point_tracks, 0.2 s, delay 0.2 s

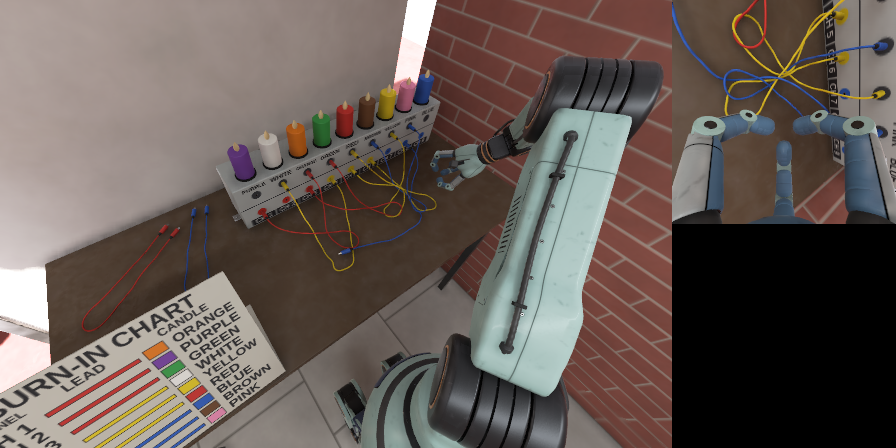R 319 -155 856, -50 20 84, 11 -95 30, 24, tips 0 -20 132, 17 10 132, -17 10 132. Base. Head -28 54. Camera 710, 0 -59 -81
0: (472.1, 158.2, 0.756)
1: (436.6, 180.0, 0.850)
2: (436.6, 167.5, 0.863)
3: (0.000, -0.020, 0.132)
4: (0.017, 0.010, 0.132)
5: (-0.017, 0.010, 0.132)
base: (0.000, 0.000, 0.000)
head: (-0.487, 0.940)

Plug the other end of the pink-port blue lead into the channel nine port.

0: (448.2, 170.3, 0.730)
1: (414.9, 197.5, 0.809)
2: (410.3, 184.4, 0.822)
4: (0.018, 0.010, 0.133)
